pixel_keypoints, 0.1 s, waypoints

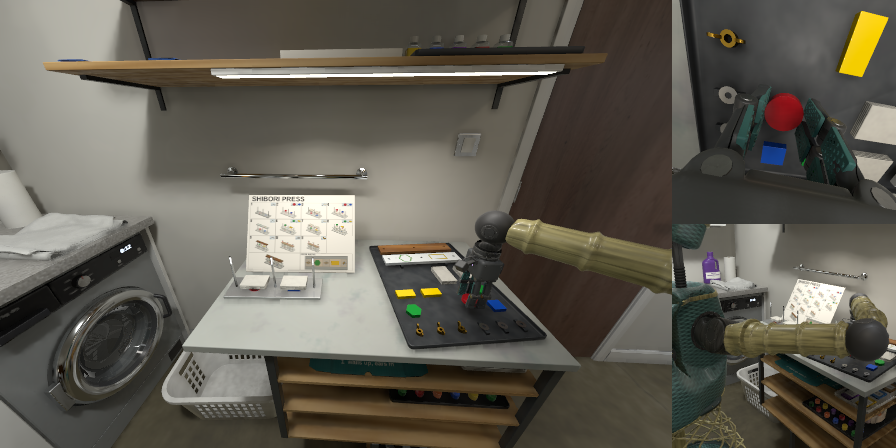R 406 217 673, 0 90 43, 3 -43 90, 42. Base. Camera 539, 0 -91 -43

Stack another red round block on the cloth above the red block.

R621534487617595492608577482 B500500500
